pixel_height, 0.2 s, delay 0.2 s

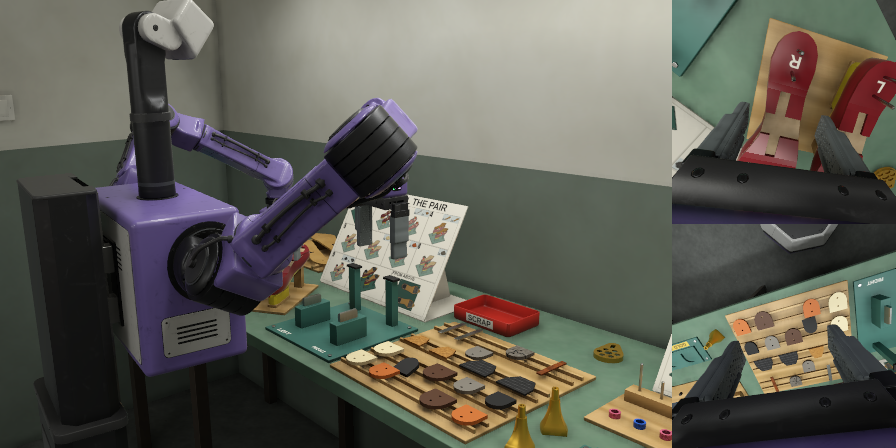R 71 317 1161, 0 100 0, -52 0 86, 94. L -156 492 1728, 0 100 0, -96 0 27, 76. Base. Camera 621, -1 23 97, 100 3 0

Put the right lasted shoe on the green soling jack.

R380244304 L282274073501501500500
